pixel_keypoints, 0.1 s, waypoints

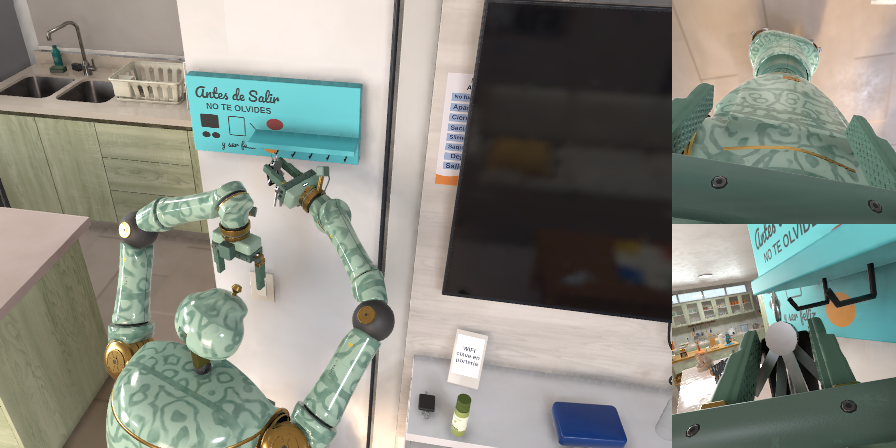R -156 -148 1484, -71 -62 33, 66 -43 61, 39. L -228 122 1386, -1 83 56, 85 30 -43, 110. Camera 1404, 1 -83 -56

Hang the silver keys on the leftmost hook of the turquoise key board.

R471453503432416505446405501 L400514501
